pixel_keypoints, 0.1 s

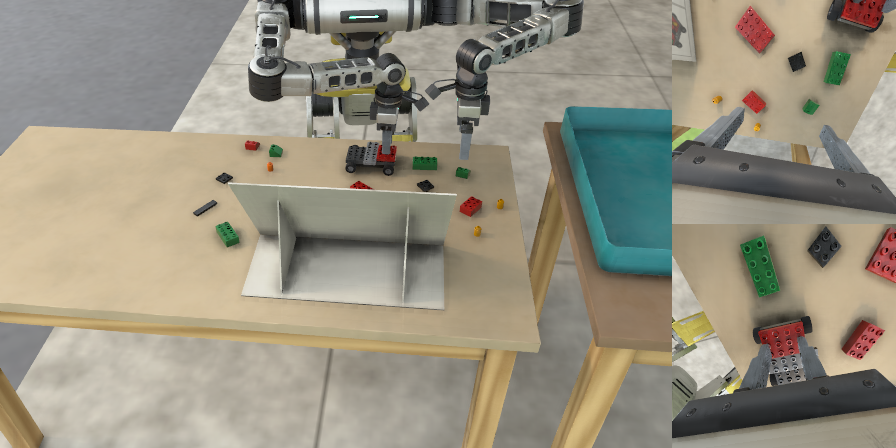R 132 -206 1580, 2 76 65, -16 65 -75, 38. L 299 -195 1431, 3 75 66, 15 -65 74, 106. Base. Camera 948, -3 -76 -65

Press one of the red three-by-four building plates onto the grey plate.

R551321503551374502549392503 L632305500 B500500500
